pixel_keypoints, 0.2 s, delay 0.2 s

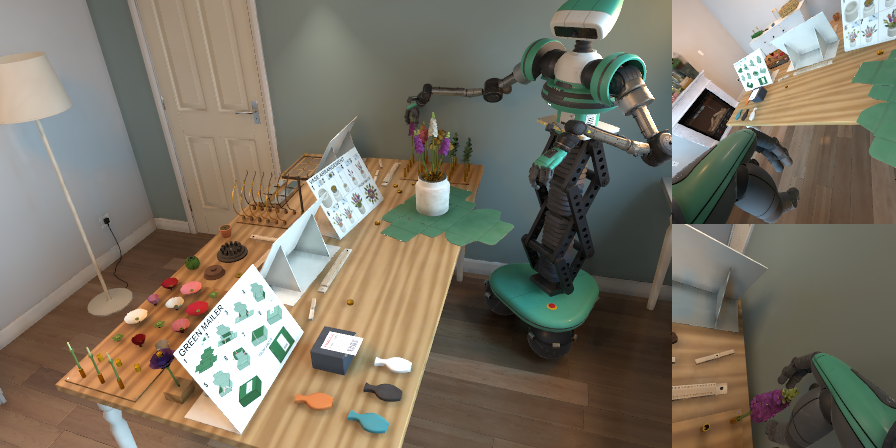R 424 -556 2724, 9 86 50, -51 -39 77, 48, tips 15 16 124, 24 78 125, 6 79 125, -10 40 66, -21 39 59. L 740 -146 1778, 9 86 50, 93 -25 26, 28, tips 15 -25 124, 24 -68 126, 6 -69 125, -10 -40 66, -21 -39 60. Base. Camera 1152, -9 -86 -50

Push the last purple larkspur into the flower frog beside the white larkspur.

R575322504578356506572353501t500509500i500492500m500491500r500500500l501500500 L706392500708436500697441500t500500500i500500500m500500500r500499500l500500500 B500500500
